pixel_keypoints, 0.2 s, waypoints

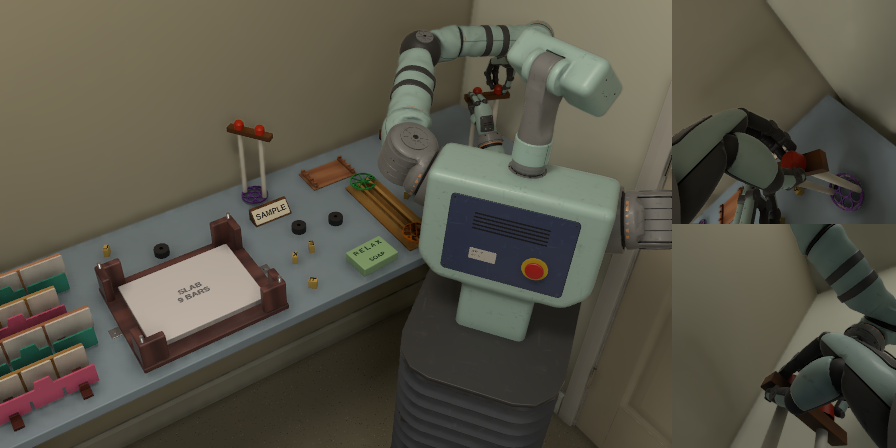R 342 -320 1921, -23 -64 73, 1 -75 -66, 1, tips 13 29 104, 13 48 106, 6 38 52. L 413 -347 1915, 0 75 66, 58 54 -61, 19, tips 13 -24 105, 20 -55 105, 5 -55 105. Base. Camera 1221, 0 -75 -66

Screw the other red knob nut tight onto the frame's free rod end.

R650350500632315499633308502t505530484i507466480m500500500 L668231500664298503657292498t501493497i499500499m500501498 B500500500
